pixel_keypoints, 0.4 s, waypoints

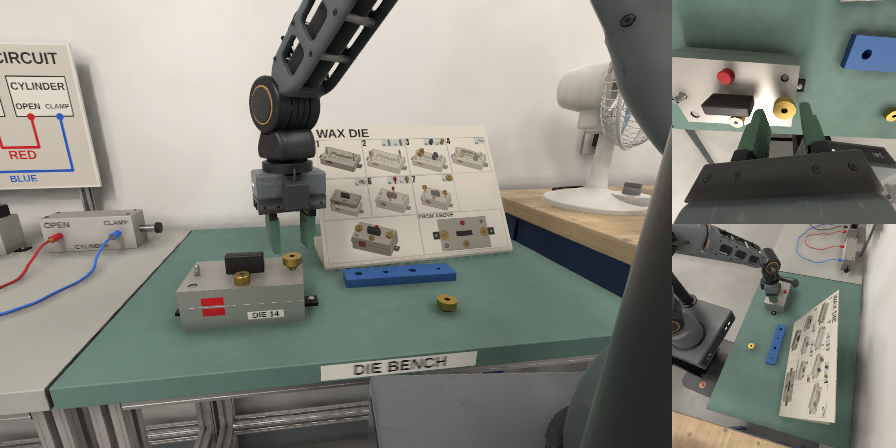R -67 23 490, 0 95 31, 93 -11 35, 38. Base. Camera 276, -1 -95 -30

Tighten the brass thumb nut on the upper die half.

R451402503435527501473519501 B500500500
